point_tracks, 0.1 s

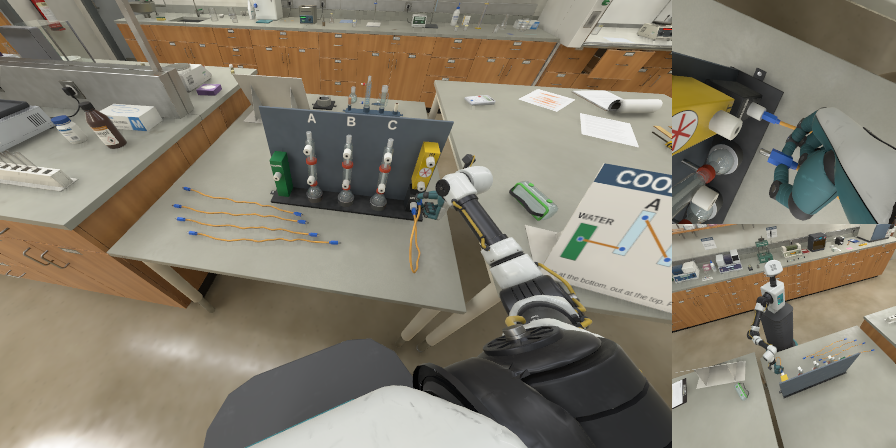R 284 -73 790, -71 -2 71, 59 53 61, 4, tips 18 33 107, 18 57 107, 6 45 63, -10 43 55, -22 42 50. Base. Head -19 49. Camera 708, 0 -64 -77
0: (452.2, 200.8, 0.705)
1: (414.3, 200.4, 0.782)
2: (416.8, 204.3, 0.797)
3: (0.018, 0.033, 0.107)
4: (0.018, 0.057, 0.107)
5: (0.006, 0.045, 0.063)
6: (-0.010, 0.043, 0.055)
7: (-0.022, 0.042, 0.050)
base: (0.000, 0.000, 0.000)
head: (-0.336, 0.849)

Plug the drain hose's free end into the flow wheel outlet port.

0: (453.9, 197.1, 0.709)
1: (416.5, 196.8, 0.789)
2: (418.6, 200.4, 0.801)
3: (0.019, 0.043, 0.101)
4: (0.020, 0.048, 0.103)
5: (0.006, 0.045, 0.062)
6: (-0.011, 0.043, 0.056)
head: (-0.338, 0.849)
